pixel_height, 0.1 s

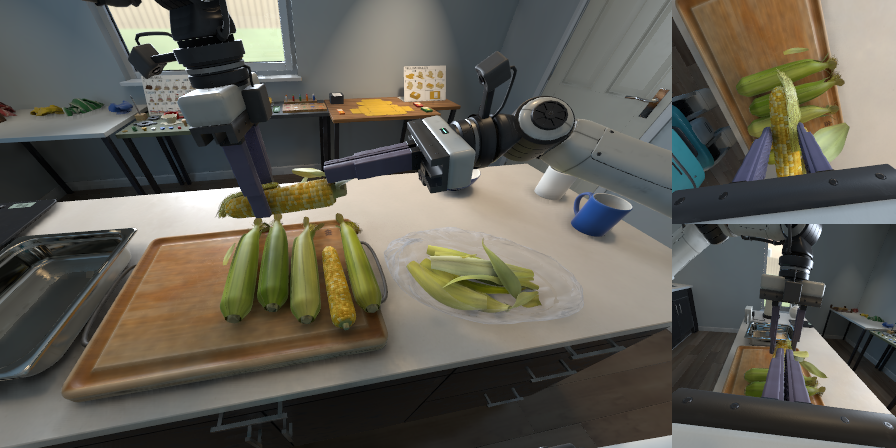R -3 165 307, -97 23 2, 2 0 100, 3. L -113 219 310, 11 99 0, 2 0 100, 41. Base. Head -12 41. Camera 450, 0 66 75, 100 0 0

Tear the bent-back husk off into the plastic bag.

R349169286500500499497 L261200229500500503490 B500500500 E500500
